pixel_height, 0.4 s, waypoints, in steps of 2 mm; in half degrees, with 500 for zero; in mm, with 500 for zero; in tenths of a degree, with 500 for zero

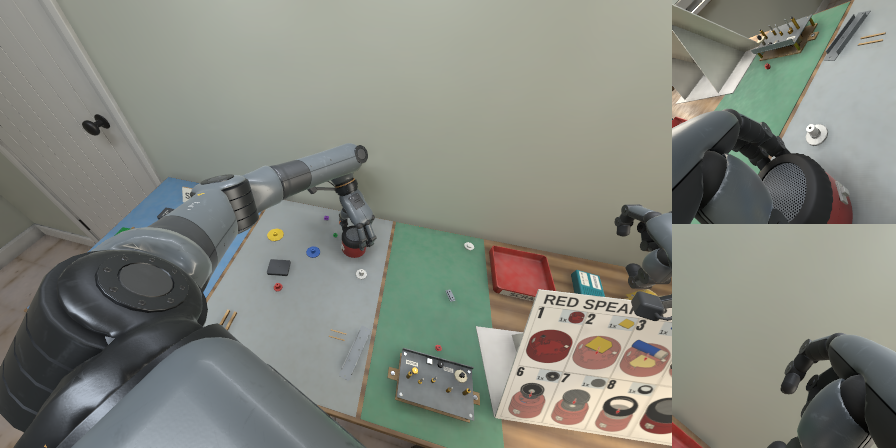R 458 352 261, 28 87 41, 19 -46 87, 26, tips 17 17 108, 27 75 109, 6 44 74, -13 40 67. L 55 632 526, 1 100 0, -63 0 78, 70, tips 19 -5 124, 28 -92 125, 6 -92 125, -14 -43 56. Base. Camera 1517, 0 74 67, 100 0 0

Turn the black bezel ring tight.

R627250582500500500501t500500500i500500500m500500500r500500499 L353235440500499500507t499505499i501495500m500495500r500500501 B500500500
